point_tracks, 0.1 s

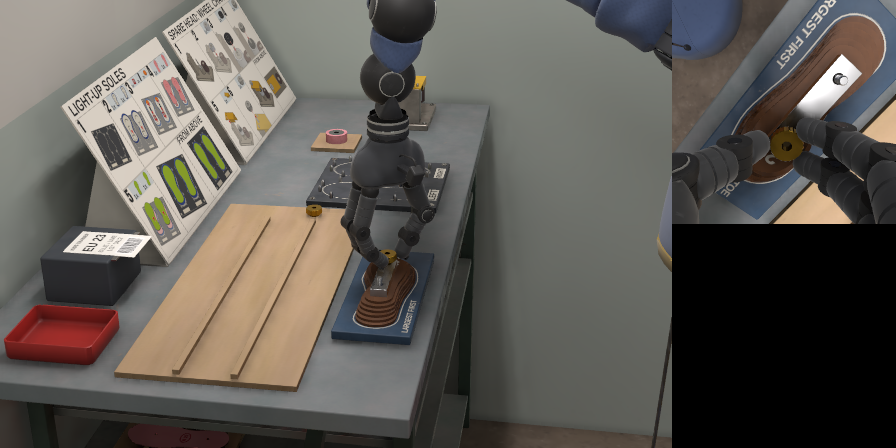R 78 37 1664, 2 91 40, -91 19 -38, 20, tips 0 -23 177, 15 19 178, -15 19 178. Camera 789, -3 -91 -41
0: (387.1, 172.3, 1.615)
1: (399.2, 245.1, 1.671)
2: (375.4, 250.3, 1.656)
3: (0.000, -0.023, 0.177)
4: (0.015, 0.019, 0.178)
5: (-0.015, 0.019, 0.178)

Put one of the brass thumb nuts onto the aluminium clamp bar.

0: (387.0, 171.5, 1.615)
1: (398.2, 241.7, 1.679)
2: (375.6, 251.9, 1.649)
3: (0.000, -0.027, 0.177)
4: (0.015, 0.025, 0.178)
5: (-0.015, 0.025, 0.178)
